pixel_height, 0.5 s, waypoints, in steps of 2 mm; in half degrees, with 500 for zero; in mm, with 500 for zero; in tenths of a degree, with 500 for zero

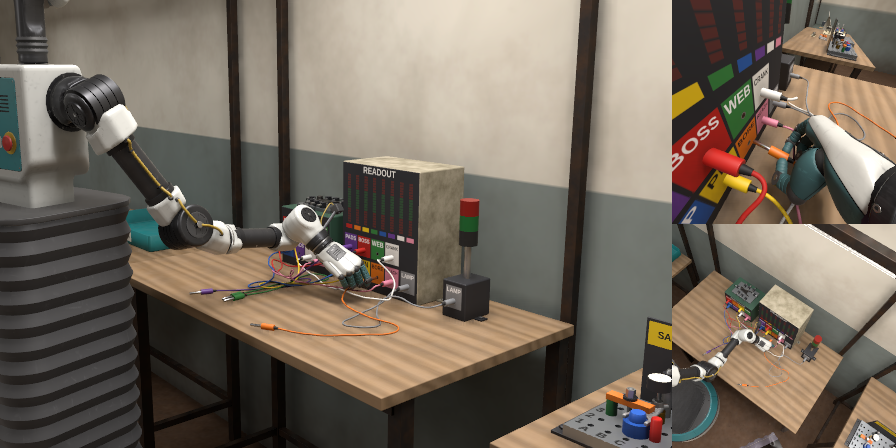R 62 557 1846, 37 88 31, 64 0 -77, 2, tips 20 35 106, 19 57 108, 7 46 63, -10 43 56, -22 42 51. Base. Camera 1435, 0 21 98, 100 0 0

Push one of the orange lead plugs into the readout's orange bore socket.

R360286440501497499498t501506498i502492495m500500499r500500500l500500500 B500500500
